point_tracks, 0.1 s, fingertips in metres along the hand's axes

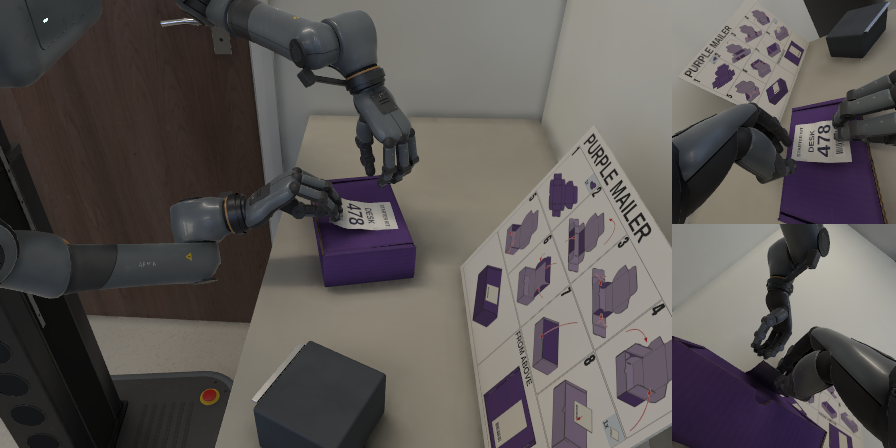R -6 -28 917, 90 32 29, 43 -74 -52, 0, tips 17 40 123, 24 52 124, 6 52 124, -13 48 121. L 70 -85 936, -3 78 63, -65 -49 58, 18, tips 17 -29 124, 25 -64 125, 6 -64 125, -14 -65 121. Base. Camera 1394, -2 -81 -59
0: (261.8, 180.4, 0.882)
1: (328.5, 210.3, 0.922)
2: (333.8, 201.0, 0.912)
3 thumb: (0.017, 0.040, 0.123)
4 index: (0.024, 0.052, 0.124)
5 middle: (0.006, 0.052, 0.124)
6 ring: (-0.013, 0.048, 0.121)
10: (383.0, 106.4, 0.861)
11: (369.2, 166.9, 0.948)
12: (385.1, 177.1, 0.925)
13 thumb: (0.017, -0.029, 0.124)
14 index: (0.025, -0.064, 0.125)
15 middle: (0.006, -0.064, 0.125)
16 ring: (-0.014, -0.065, 0.121)
base: (0.000, 0.000, 0.000)

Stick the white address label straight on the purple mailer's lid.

0: (261.7, 180.3, 0.882)
1: (328.4, 210.1, 0.923)
2: (333.7, 200.8, 0.912)
3 thumb: (0.018, 0.047, 0.120)
4 index: (0.024, 0.049, 0.123)
5 middle: (0.006, 0.049, 0.122)
6 ring: (-0.013, 0.049, 0.121)
10: (387.0, 131.2, 0.844)
11: (367.8, 185.1, 0.937)
12: (382.9, 198.1, 0.917)
13 thumb: (0.017, -0.030, 0.124)
15 middle: (0.006, -0.063, 0.124)
